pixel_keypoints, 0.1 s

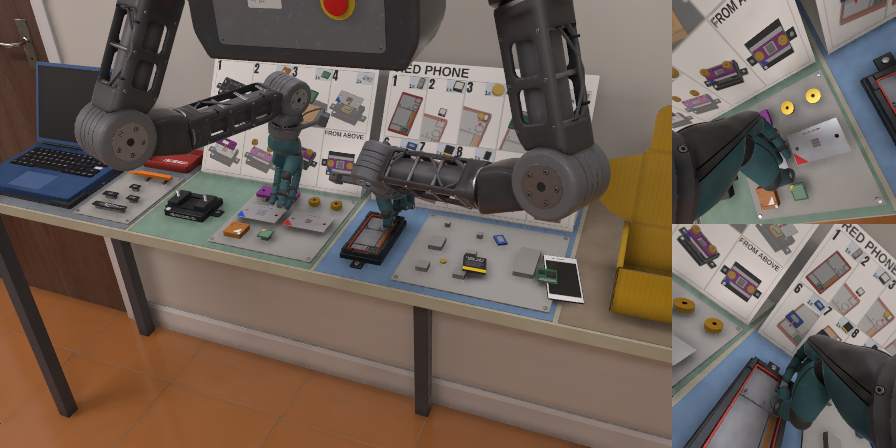R 118 -5 1355, 11 80 59, 40 -58 71, 2, tips 17 34 106, 18 57 108, 6 44 63, -10 42 56. L -106 -46 1373, -19 98 -7, -11 -9 -99, 15, tips 15 -32 124, 21 -62 126, 4 -62 125, -12 -63 122. Camera 743, -7 -84 -54

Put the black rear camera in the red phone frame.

R554420499556498502559491499t500506497i501493496m500500500r500500500 L459380500t500501500i500500499m500500500r500500500
